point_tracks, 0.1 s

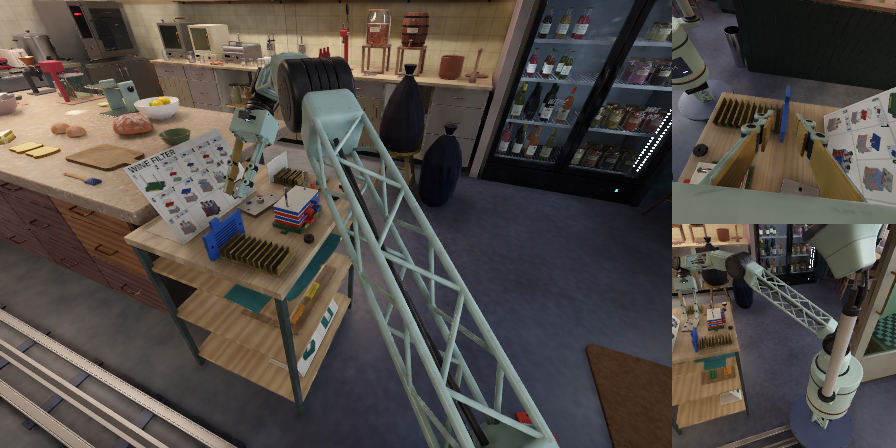R -305 -111 879, -26 96 -9, -92 -22 31, 40. Base. Head -16 37. Camera 1465, 0 -80 -60
0: (246.4, 150.1, 0.890)
1: (243.4, 188.7, 0.870)
2: (227.5, 185.2, 0.889)
base: (0.000, 0.000, 0.000)
head: (-0.286, 0.642)

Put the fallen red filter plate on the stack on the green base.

0: (257.6, 137.6, 0.865)
1: (253.3, 176.6, 0.842)
2: (237.5, 173.3, 0.864)
head: (-0.284, 0.643)
